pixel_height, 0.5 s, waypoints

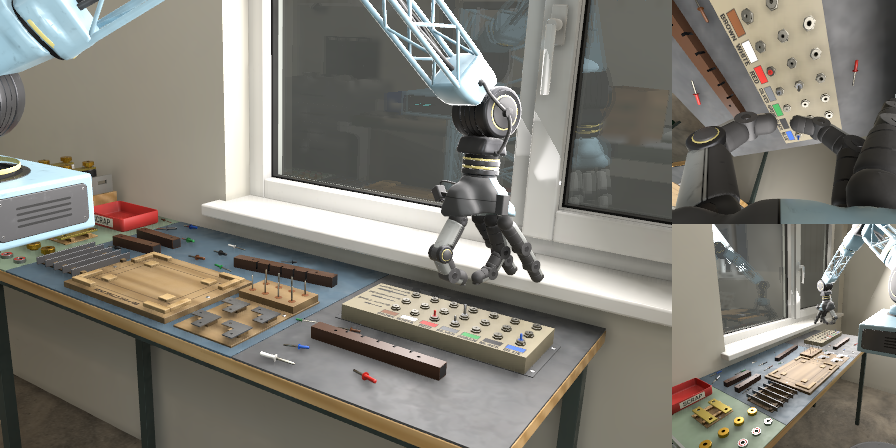R 228 402 1078, -5 99 -14, 86 12 50, 15, tips 0 -21 158, 30 124 157, 0 18 160, -30 125 157. Camera 509, 1 27 96, 100 -2 0

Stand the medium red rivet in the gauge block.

R474279109465468527499t500500500m500500500r500500500
